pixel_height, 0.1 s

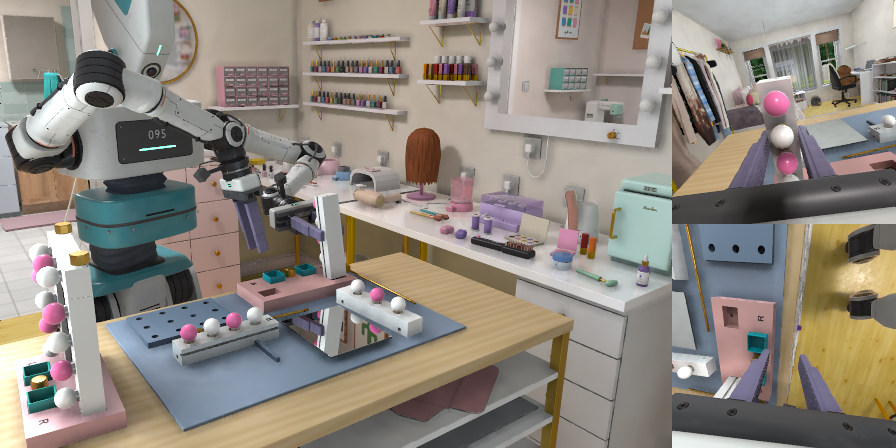R -180 403 1274, 24 97 -2, -51 15 85, 47. L -12 366 1255, 58 8 -81, -81 7 -58, 43. Base. Camera 503, 0 27 96, 100 -1 0

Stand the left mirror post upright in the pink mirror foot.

R257244100500500500500 L330232136501500505490 B500500500
